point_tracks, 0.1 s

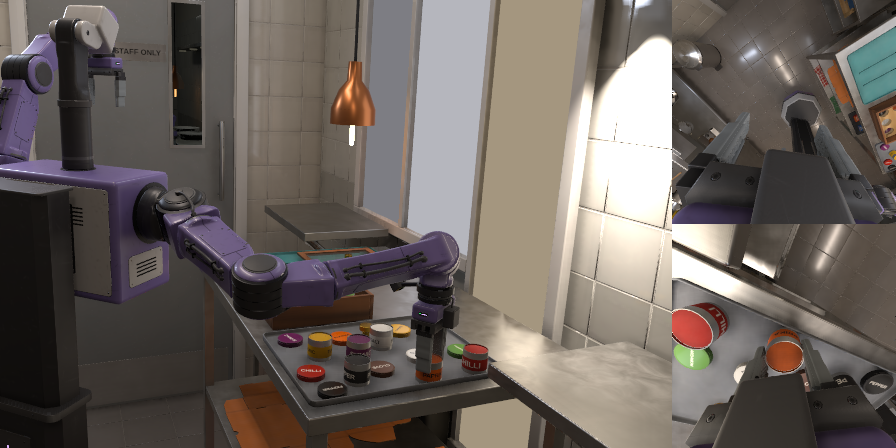R 180 261 1207, -4 97 22, -53 17 -83, 49. L -658 -348 1793, -4 97 22, 93 12 -34, 94. Base. Camera 561, 4 -97 -22
0: (433.5, 299.7, 1.180)
1: (436.1, 352.9, 1.235)
2: (421.4, 365.4, 1.178)
10: (102.5, 57.2, 1.766)
11: (120.5, 101.8, 1.773)
12: (88.2, 99.7, 1.812)
base: (0.000, 0.000, 0.000)

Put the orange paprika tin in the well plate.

0: (433.4, 297.3, 1.180)
1: (435.2, 351.3, 1.232)
2: (422.4, 362.1, 1.182)
10: (102.5, 57.2, 1.766)
11: (120.6, 101.8, 1.773)
12: (88.2, 99.7, 1.812)
